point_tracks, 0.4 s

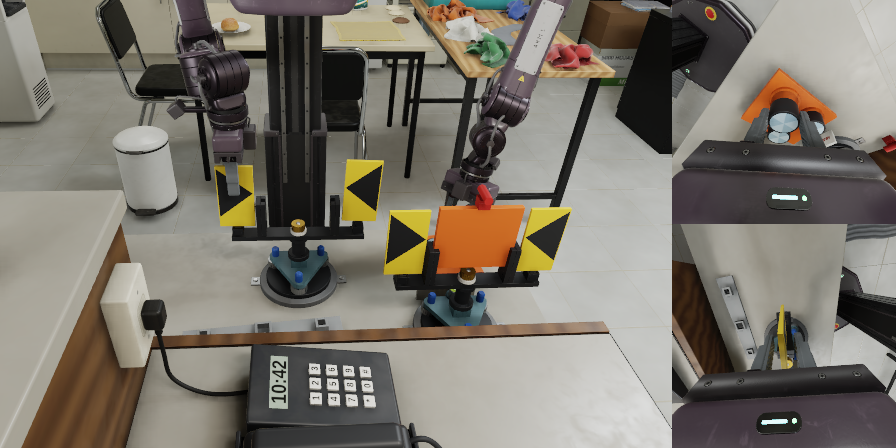R -188 -75 990, -3 81 59, -7 -59 81, 28. L 269 7 1197, -22 88 41, 69 44 -58, 42. Base. Camera 764, 3 -81 -58
0: (227.8, 122.8, 0.919)
1: (232.5, 189.3, 0.970)
2: (234.6, 175.7, 1.009)
10: (472.5, 176.7, 1.147)
11: (466.7, 232.2, 1.179)
12: (444.0, 220.0, 1.215)
base: (0.000, 0.000, 0.000)

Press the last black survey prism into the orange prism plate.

0: (227.8, 122.9, 0.919)
1: (232.4, 189.5, 0.970)
2: (234.5, 175.8, 1.009)
10: (470.4, 183.6, 1.159)
11: (463.7, 237.5, 1.193)
12: (444.3, 227.4, 1.223)
